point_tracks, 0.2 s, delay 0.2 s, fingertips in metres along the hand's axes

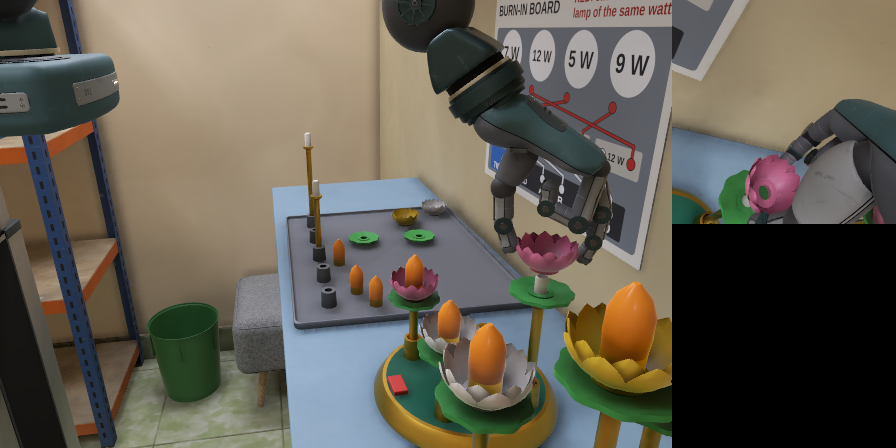R 192 19 469, 3 93 36, 91 12 -39, 31, tips 15 16 124, 15 79 126, 6 45 62. Base. Camera 1193, -3 -93 -36
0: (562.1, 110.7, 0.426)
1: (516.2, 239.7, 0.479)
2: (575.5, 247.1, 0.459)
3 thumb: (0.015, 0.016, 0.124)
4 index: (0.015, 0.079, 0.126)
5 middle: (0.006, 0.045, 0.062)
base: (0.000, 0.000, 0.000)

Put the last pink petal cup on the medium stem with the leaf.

0: (559.5, 123.1, 0.430)
1: (522.9, 250.9, 0.480)
2: (564.1, 256.3, 0.466)
3 thumb: (0.015, 0.026, 0.122)
4 index: (0.016, 0.068, 0.125)
